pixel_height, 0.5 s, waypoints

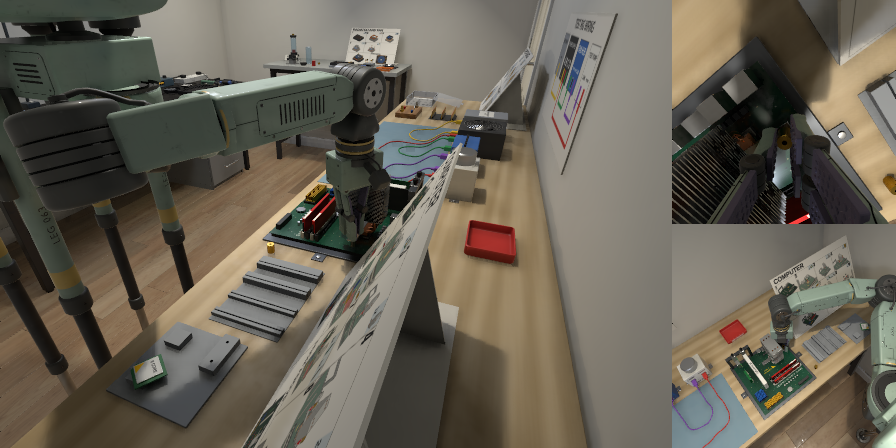R 35 350 587, 2 100 4, -86 4 -51, 11. Base. Camera 410, 0 51 86, 100 -1 0

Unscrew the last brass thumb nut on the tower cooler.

R352225060498376494497 B500500500
